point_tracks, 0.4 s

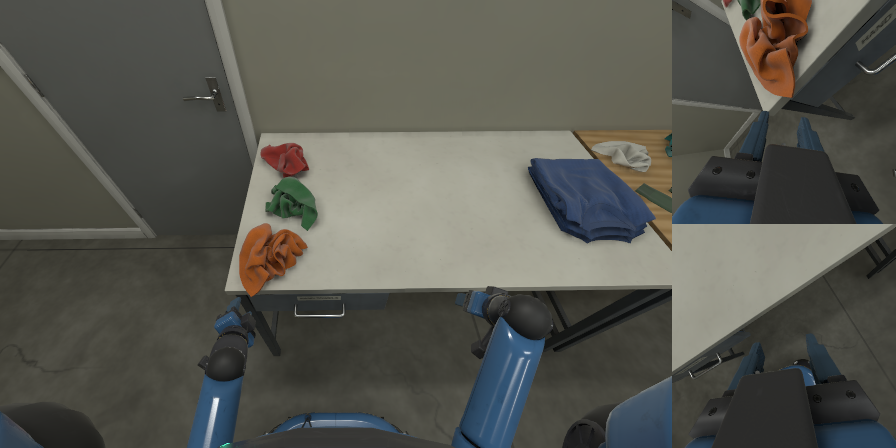R 338 198 726, 7 18 98, 93 33 -13, 61. L -260 234 811, -17 -24 96, 48 83 29, 42. Base. Head 0 52. Camera 1654, 0 -62 -79
0: (496.0, 309.4, 0.608)
1: (456.9, 298.0, 0.731)
2: (489.8, 310.2, 0.721)
10: (233.2, 335.2, 0.697)
11: (246.4, 317.2, 0.820)
12: (233.4, 300.2, 0.802)
base: (0.000, 0.000, 0.000)
head: (-0.002, 0.907)

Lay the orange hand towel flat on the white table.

0: (495.9, 309.4, 0.608)
1: (456.9, 297.9, 0.731)
2: (489.8, 310.2, 0.721)
10: (246.0, 335.8, 0.732)
11: (252.4, 313.5, 0.853)
12: (244.4, 297.9, 0.829)
